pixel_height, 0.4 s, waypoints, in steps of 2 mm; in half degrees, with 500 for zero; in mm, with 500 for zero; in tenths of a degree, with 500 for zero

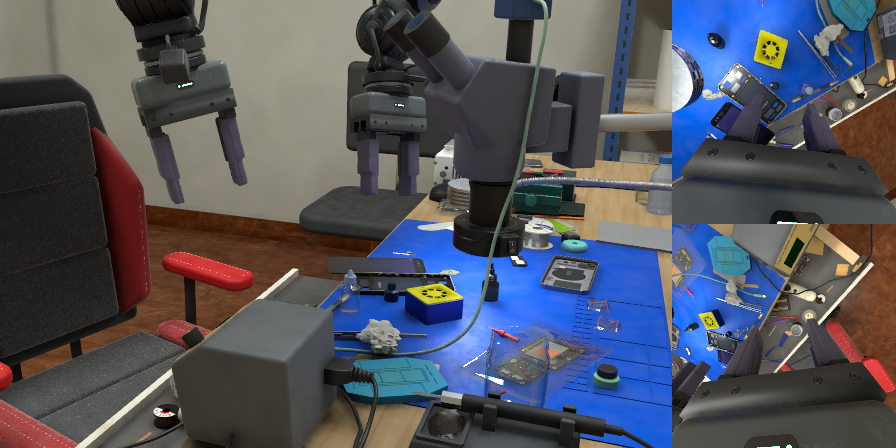R -136 197 807, 22 97 1, -90 21 -38, 60. L 76 249 1010, 2 96 -29, -85 -14 -51, 54. Base. Camera 1160, 1 29 96, 100 -2 0

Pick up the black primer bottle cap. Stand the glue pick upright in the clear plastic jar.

R273223449542561499472 L392223431508447512475 B500500500
